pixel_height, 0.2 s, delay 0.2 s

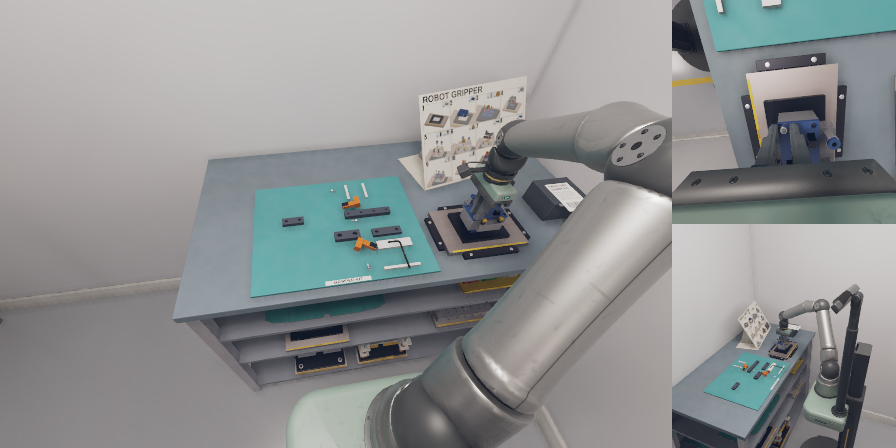R 380 555 529, 0 100 0, -14 0 99, 15. Base. Head -9 49. Camera 660, 0 75 66, 100 0 0

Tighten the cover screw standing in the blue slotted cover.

R476212101500419501500 B500500500 E499500
